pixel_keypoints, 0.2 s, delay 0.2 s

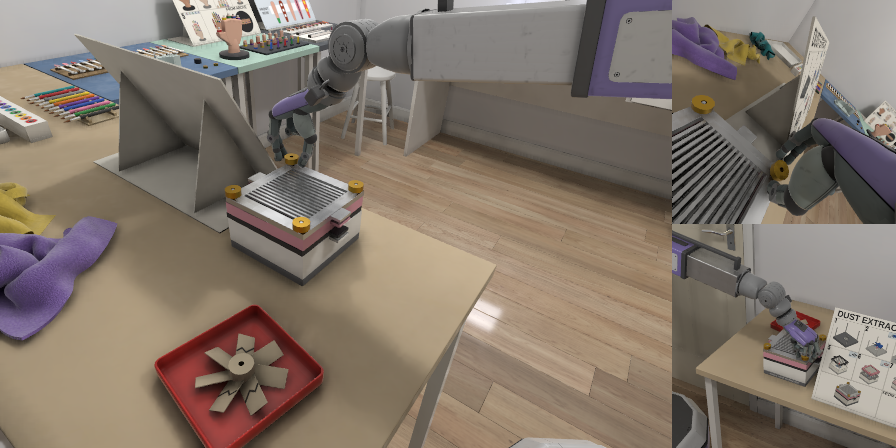R -80 -122 742, -4 81 58, -85 -34 40, 31, tips 14 25 122, 24 70 123, 7 71 123, -9 30 76, -17 31 65. Base. Camera 1216, 5 -81 -58

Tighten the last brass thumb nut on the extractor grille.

R453298500464402502446393498t501506500i500498501m500495500r500501502l500501506
